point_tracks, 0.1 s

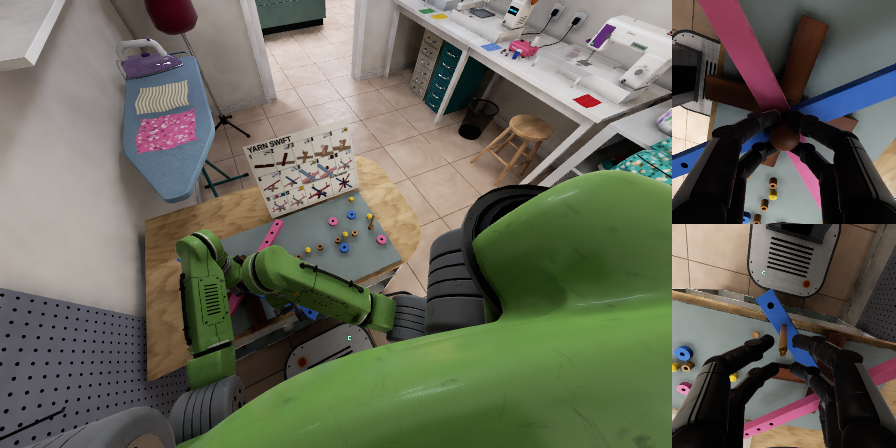R -126 211 636, -1 50 87, -78 54 -32, 19, tips 18 -18 147, 18 17 146, -18 14 146, -18 -14 146. L -301 187 717, 1 51 86, -69 -62 38, 8, tips 19 12 146, 18 -11 146, -18 -10 145, -18 10 146. Base. Camera 815, 0 -51 -86
0: (282.3, 286.7, 0.532)
1: (296.4, 292.9, 0.642)
2: (284.8, 301.9, 0.630)
3: (0.018, -0.018, 0.147)
4: (0.018, 0.017, 0.146)
5: (-0.018, 0.014, 0.146)
6: (-0.018, -0.014, 0.146)
10: (224.6, 268.8, 0.613)
11: (238.5, 278.3, 0.722)
12: (243.1, 284.5, 0.712)
13: (0.019, 0.012, 0.146)
14: (0.018, -0.011, 0.146)
15: (-0.018, -0.010, 0.145)
16: (-0.018, 0.010, 0.146)
base: (0.000, 0.000, 0.000)

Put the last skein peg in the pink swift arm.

0: (282.3, 286.7, 0.532)
1: (297.0, 292.4, 0.643)
2: (284.1, 302.4, 0.629)
3: (0.018, -0.020, 0.146)
4: (0.018, 0.020, 0.146)
5: (-0.018, 0.019, 0.146)
6: (-0.018, -0.019, 0.146)
10: (224.5, 268.8, 0.613)
11: (239.1, 279.1, 0.720)
12: (242.4, 283.6, 0.713)
13: (0.017, 0.008, 0.145)
14: (0.020, -0.004, 0.143)
15: (-0.016, -0.005, 0.143)
16: (-0.016, 0.004, 0.144)
